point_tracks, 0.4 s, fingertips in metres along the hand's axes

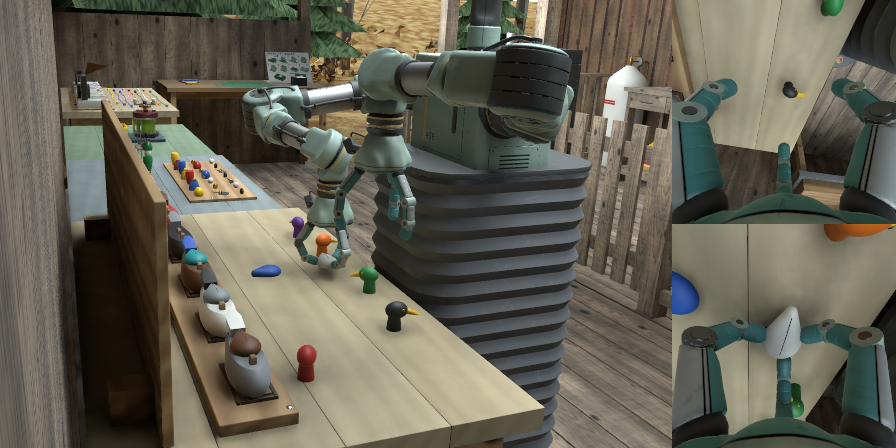R -15 85 1449, -4 96 28, 100 3 3, 37, tips 0 -28 132, 22 14 133, -21 12 132. L 74 -4 1170, -3 96 28, 41 -25 88, 113, tips 0 66 147, 56 -32 147, -55 -32 147. Base. Camera 507, 4 -96 -28
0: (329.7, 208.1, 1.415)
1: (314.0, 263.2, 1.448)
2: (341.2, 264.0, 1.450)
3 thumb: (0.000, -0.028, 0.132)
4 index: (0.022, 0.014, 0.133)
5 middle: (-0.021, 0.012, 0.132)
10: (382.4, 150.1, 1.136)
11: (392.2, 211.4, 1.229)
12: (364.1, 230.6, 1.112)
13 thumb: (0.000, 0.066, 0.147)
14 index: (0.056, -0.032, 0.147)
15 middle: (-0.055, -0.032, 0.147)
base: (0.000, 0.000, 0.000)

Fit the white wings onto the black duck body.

0: (293.5, 187.1, 1.413)
1: (282.3, 242.9, 1.446)
2: (302.3, 243.5, 1.448)
3 thumb: (0.000, -0.008, 0.120)
4 index: (0.000, -0.005, 0.113)
5 middle: (0.000, -0.003, 0.115)
10: (382.4, 150.0, 1.137)
11: (389.3, 213.4, 1.216)
12: (367.5, 228.3, 1.125)
13 thumb: (0.000, 0.055, 0.147)
14 index: (0.040, -0.023, 0.147)
15 middle: (-0.039, -0.022, 0.147)
